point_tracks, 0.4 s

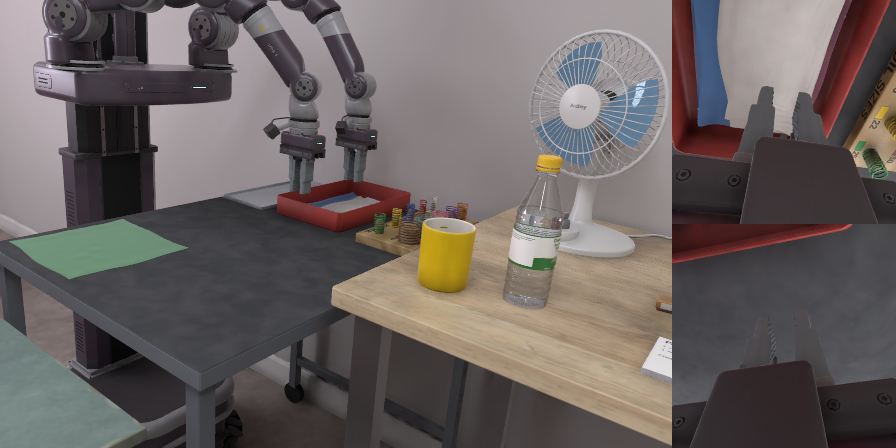R -81 -84 1307, -7 95 29, 79 24 -57, 20. L 45 -122 1460, -6 95 30, 78 23 -58, 20. Base. Camera 421, 7 -95 -30
0: (302.4, 133.5, 1.272)
1: (292.8, 184.4, 1.318)
2: (306.0, 187.9, 1.296)
10: (356.3, 127.8, 1.424)
11: (359.1, 176.5, 1.448)
12: (346.6, 173.6, 1.471)
base: (0.000, 0.000, 0.000)

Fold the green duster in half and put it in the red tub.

0: (276.8, 134.0, 1.242)
1: (267.4, 185.8, 1.289)
2: (281.5, 189.8, 1.264)
10: (334.9, 127.8, 1.393)
11: (338.7, 177.7, 1.416)
12: (324.9, 174.4, 1.442)
